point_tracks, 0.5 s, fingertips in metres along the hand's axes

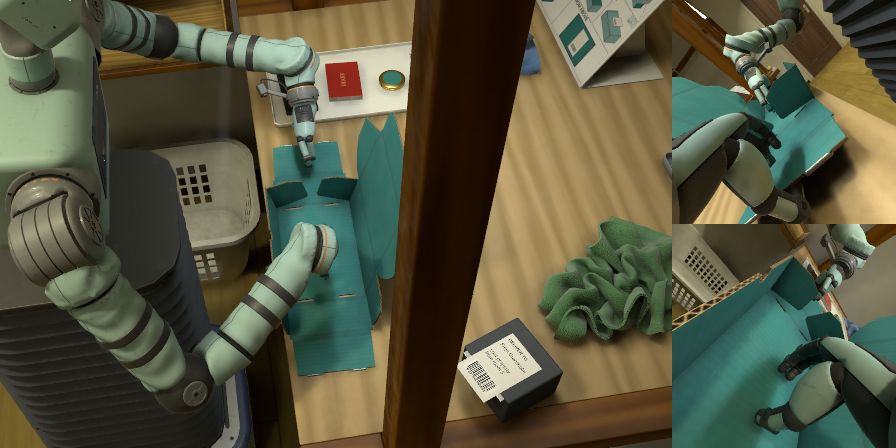R -19 67 1547, 18 59 79, 1 -80 60, 47, tips 13 10 104, 18 69 105, 3 70 105. L -61 -126 1698, 7 82 57, -18 -55 81, 28, tips 13 -11 90, 13 -67 92, 5 -37 62. Base. Camera 2082, -1 -61 -79
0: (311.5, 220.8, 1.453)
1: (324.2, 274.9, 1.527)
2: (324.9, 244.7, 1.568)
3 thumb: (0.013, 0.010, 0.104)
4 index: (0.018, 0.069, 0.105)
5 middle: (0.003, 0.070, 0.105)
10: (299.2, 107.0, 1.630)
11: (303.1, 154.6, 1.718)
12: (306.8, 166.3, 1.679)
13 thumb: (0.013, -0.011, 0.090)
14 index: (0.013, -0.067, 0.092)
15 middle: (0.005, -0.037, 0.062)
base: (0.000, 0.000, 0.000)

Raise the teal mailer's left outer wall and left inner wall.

0: (312.3, 224.8, 1.459)
1: (324.8, 277.3, 1.535)
2: (325.4, 248.5, 1.573)
3 thumb: (0.015, 0.013, 0.104)
10: (298.3, 95.0, 1.601)
11: (304.0, 151.2, 1.670)
12: (307.3, 158.5, 1.627)
15 middle: (0.005, -0.037, 0.063)
